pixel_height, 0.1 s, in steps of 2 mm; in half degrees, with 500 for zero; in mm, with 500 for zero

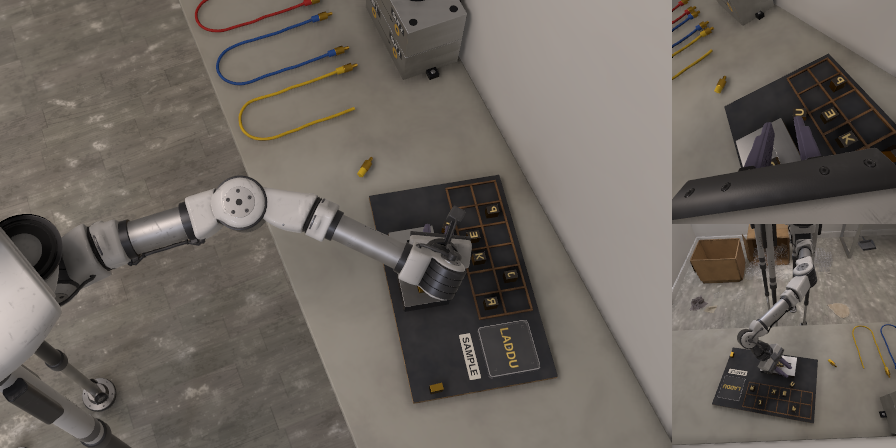R 182 1505 668, 7 72 69, 99 1 -11, 29. Camera 2444, -1 91 41, 100 1 0

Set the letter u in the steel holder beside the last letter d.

R446224463497518500500
